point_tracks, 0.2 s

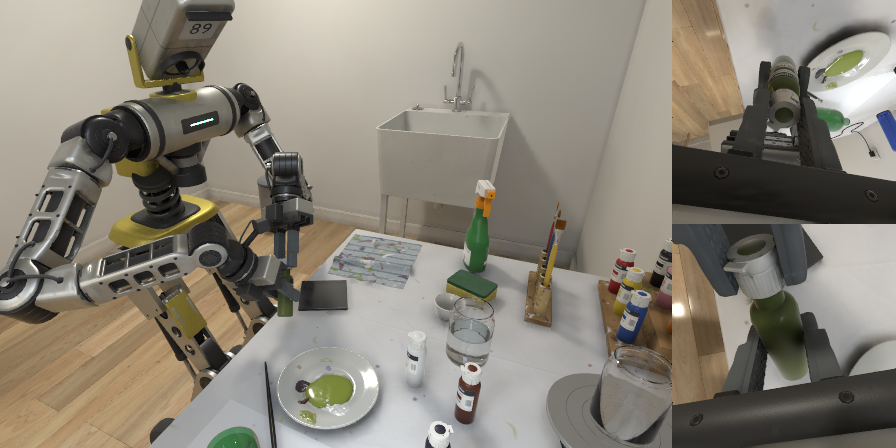R -98 142 806, 54 52 67, 82 -16 -54, 29. L -101 77 819, 2 97 -25, 77 -18 -62, 24. Camera 556, -2 -90 -44
0: (244.6, 267.8, 0.726)
1: (276.8, 295.2, 0.819)
2: (295.4, 293.7, 0.793)
10: (285.7, 204.6, 0.850)
11: (292.7, 259.9, 0.806)
12: (277.7, 262.5, 0.833)

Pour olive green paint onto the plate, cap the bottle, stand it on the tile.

0: (244.6, 267.2, 0.726)
1: (278.6, 294.4, 0.817)
2: (293.6, 293.2, 0.795)
10: (285.5, 203.2, 0.850)
11: (288.3, 259.1, 0.813)
12: (281.5, 260.3, 0.826)
